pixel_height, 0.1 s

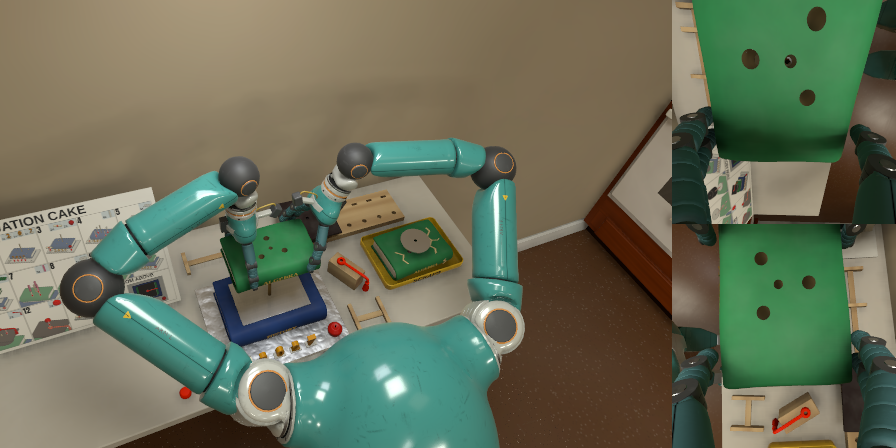R 13 877 693, -41 90 -17, -41 -1 91, 126, tips 0 -73 146, 12 71 148, -12 72 147. L -104 876 640, 0 100 -1, 41 -1 -91, 126, tips 0 74 146, 12 -71 147, -12 -71 147. Base. Camera 1133, 8 76 65, 99 -11 0

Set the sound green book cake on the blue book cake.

R298241252499500500486t500511503i500489503m500492502 L241256253500500500487t500486504i500510503m500509503 B500500500
